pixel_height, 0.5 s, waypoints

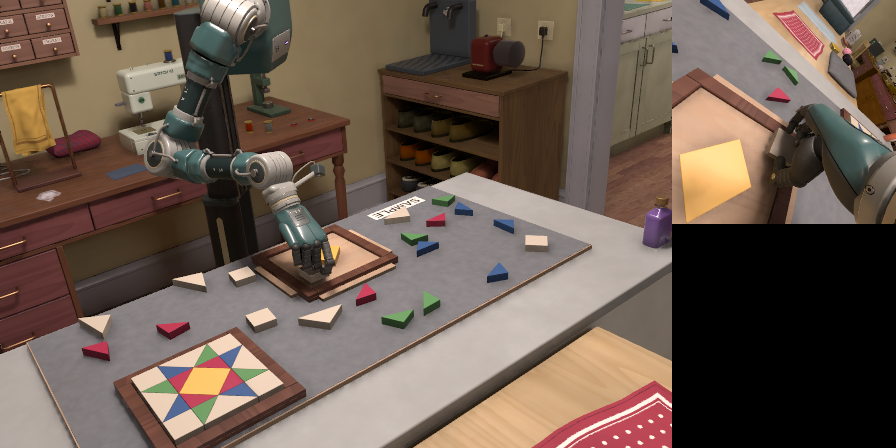R -98 622 1114, 0 100 1, 58 0 -81, 25, tips 16 19 107, 17 74 108, 6 44 67, -10 41 59, -21 40 54. Base. Camera 664, -4 42 90, 100 9 0

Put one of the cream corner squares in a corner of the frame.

R315277027500500500485t500502500i500497499m500500500r500500500l500500500 B500500500
